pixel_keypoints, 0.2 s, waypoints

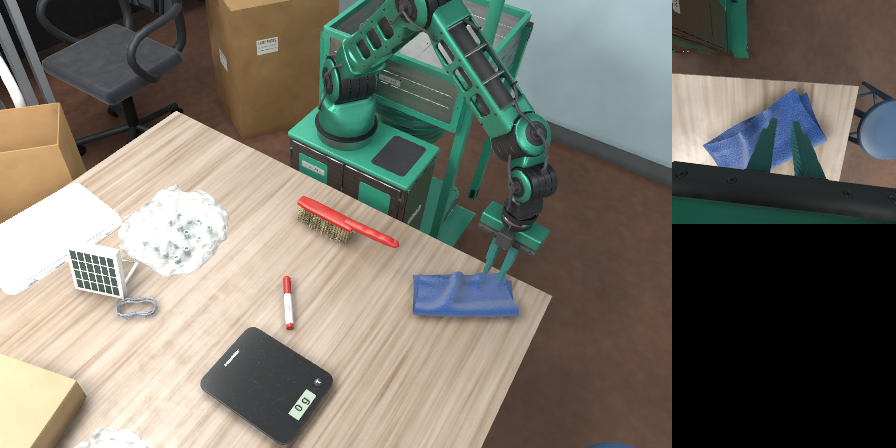R 359 105 1247, -5 67 74, 79 48 -39, 22. Camera 1046, 5 -67 -74

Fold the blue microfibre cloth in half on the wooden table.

R675516500651561499668573502
